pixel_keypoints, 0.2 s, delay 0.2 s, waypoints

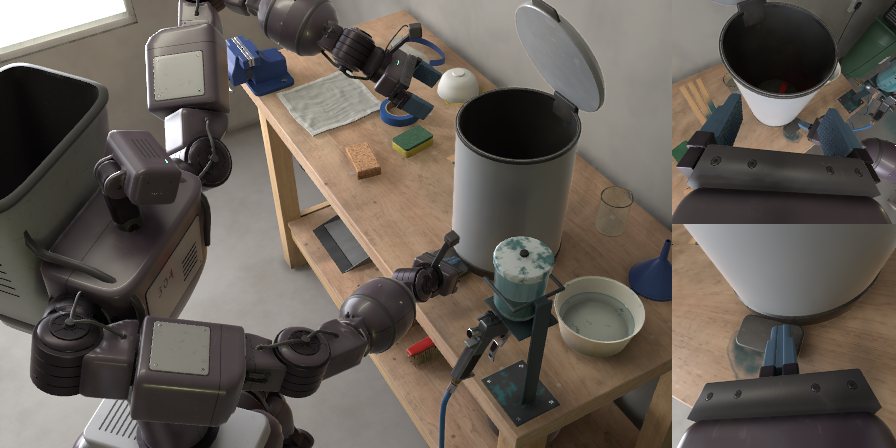R 258 94 1714, 60 -18 78, 76 41 -50, 0. L 184 -260 1553, 86 46 19, -24 72 -65, 94. Camera 1313, -8 -72 -69

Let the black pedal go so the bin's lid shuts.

R587577498611557498619563498 L539260502587331501596278501
